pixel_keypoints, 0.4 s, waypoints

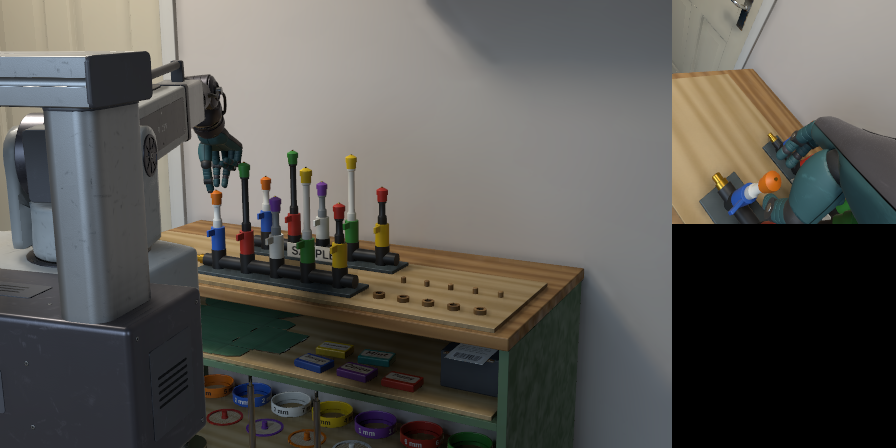R -255 -85 1887, 0 97 23, 25 -22 94, 42, tips 15 19 122, 24 76 123, 6 75 123, -8 29 70, -18 30 62. Base. Camera 1384, -1 -97 -23

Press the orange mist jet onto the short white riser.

R366325478361417476374409480t500496501i500504500m500505500r499502508l500502506 B500500500
